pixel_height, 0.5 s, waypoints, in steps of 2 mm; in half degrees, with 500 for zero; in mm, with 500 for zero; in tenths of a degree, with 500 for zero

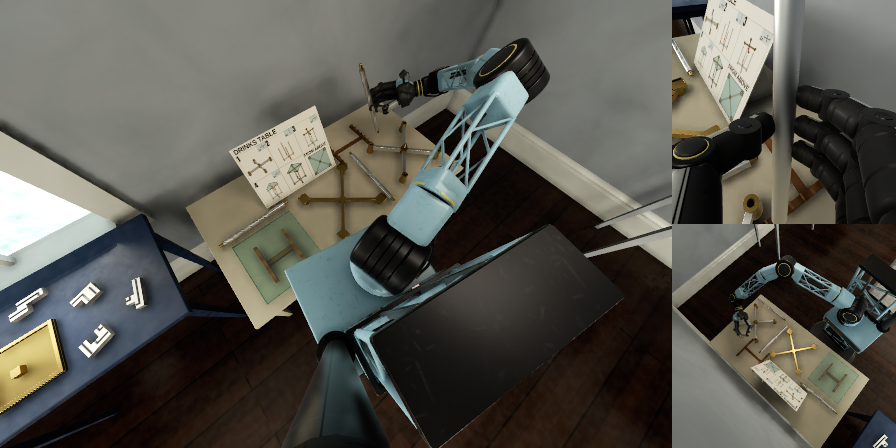R 168 699 900, -93 36 -4, -4 0 100, 15, tips 0 -20 175, 30 18 178, 0 18 177, -30 19 177. Base. Camera 1615, 0 91 41, 100 0 0

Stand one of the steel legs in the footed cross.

R380105470501516537485t500528487i500484494m500485494r500485494
